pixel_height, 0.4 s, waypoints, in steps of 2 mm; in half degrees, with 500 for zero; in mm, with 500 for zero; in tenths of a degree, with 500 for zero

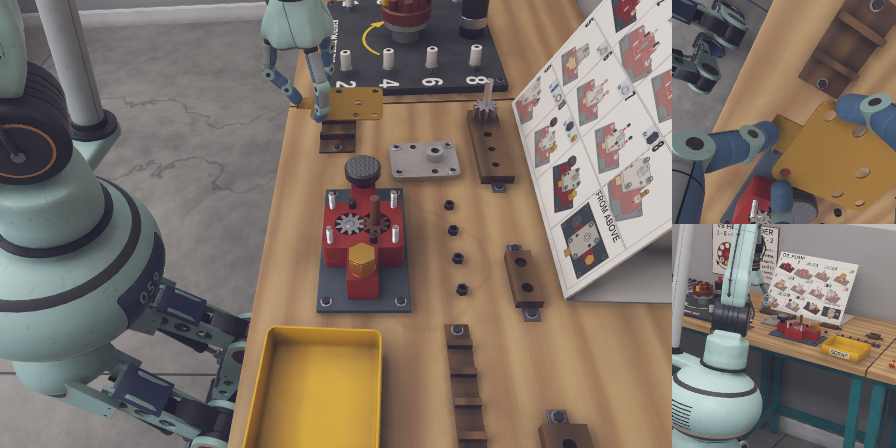R -72 415 663, -1 100 0, 100 1 -5, 58, tips 0 -13 145, 43 23 146, -44 23 147. Base. Camera 1359, -5 72 69, 100 7 0

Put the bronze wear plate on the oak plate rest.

R307092453501500500485t500503498i487495499m512495499 B500500500
